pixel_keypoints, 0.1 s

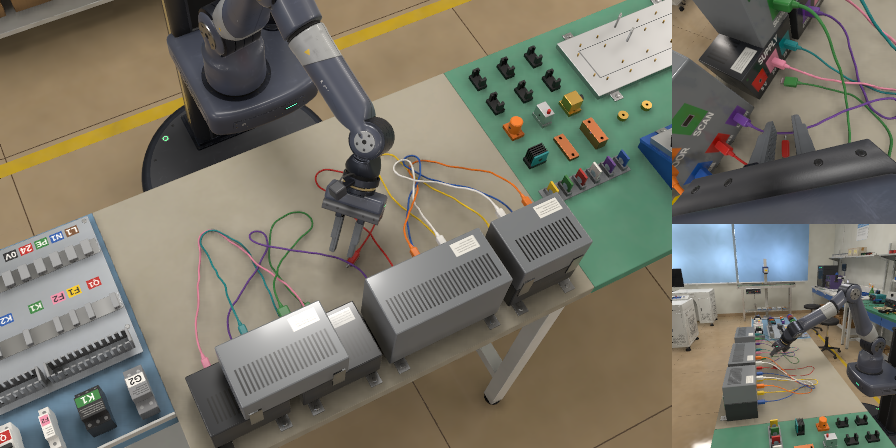R 13 45 1591, -23 90 37, -94 -30 14, 25. Base. Camera 1503, 2 -48 -88

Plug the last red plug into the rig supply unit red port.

R534445512525534512505519514 B500500500
